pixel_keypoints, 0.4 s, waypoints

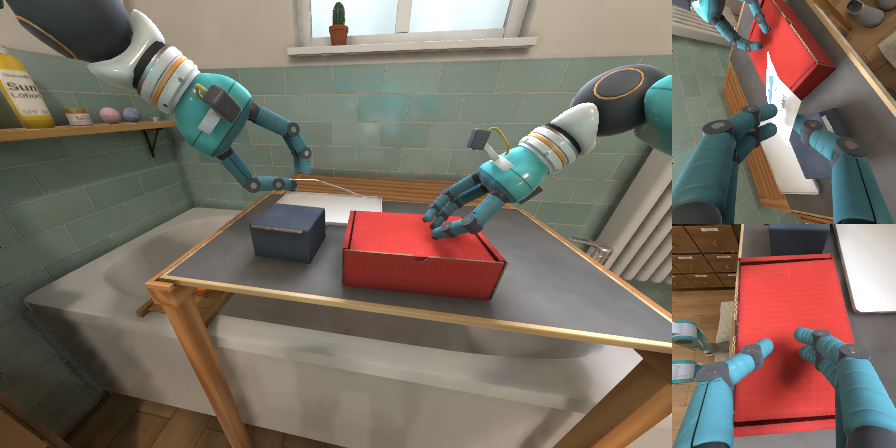R 169 1 369, -64 60 47, 17 -49 86, 25, tips 0 -20 146, 12 19 147, -12 24 148. L -62 -74 327, 67 45 59, -54 84 -3, 14, tips 0 16 146, 12 -15 147, -12 -15 146. Base. Head 4 27. Camera 280, 0 -89 -46

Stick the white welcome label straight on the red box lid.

R676421502605510495599488507t500500500i500500500m500503501 L380333505453439505468408504t500500500i500500500m500500500 B500500500
